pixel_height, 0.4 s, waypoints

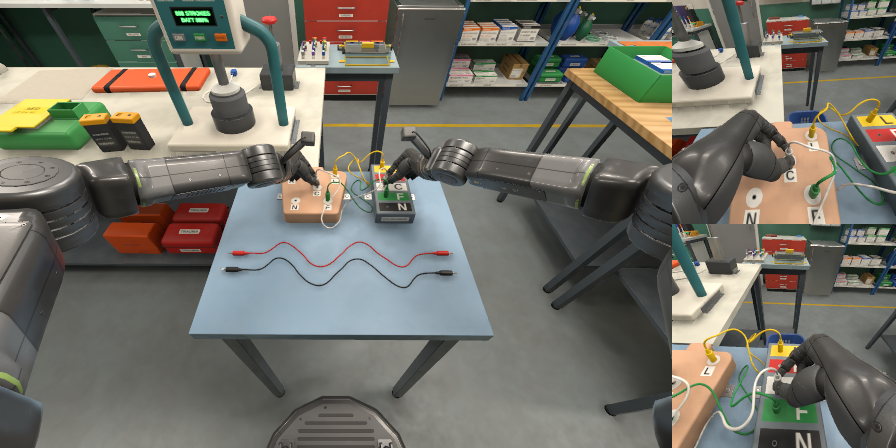R 139 484 570, -54 83 16, 27 0 96, 0, tips 16 36 124, 18 56 125, 7 45 63, -10 43 56, -22 42 51. L -56 486 566, 52 83 18, 26 4 -96, 0, tips 15 -37 124, 17 -59 126, 6 -45 63, -10 -43 56, -22 -41 51. Base. Head 0 49. Camera 557, 0 76 65, 100 0 0

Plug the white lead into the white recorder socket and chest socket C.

R387180064500500500501t502522491i502478490m500500500r500500499l500500500 L314181064500500500500t502477491i504523490m500500500r500500500l500500501 B500500500 E499500
